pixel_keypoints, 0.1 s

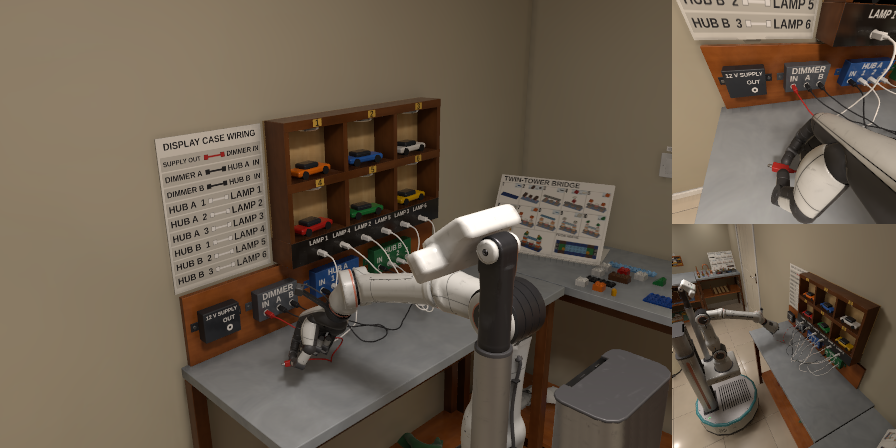R -107 350 1460, -41 91 4, -19 -13 97, 0, tips 25 52 154, 26 80 157, 9 64 89, -14 61 79, -31 60 72. Base. Camera 835, -4 -95 -31

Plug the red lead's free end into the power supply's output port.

R470639502452707503452702503t502516492i503484491m500500500r500500500l501500500 B500500500
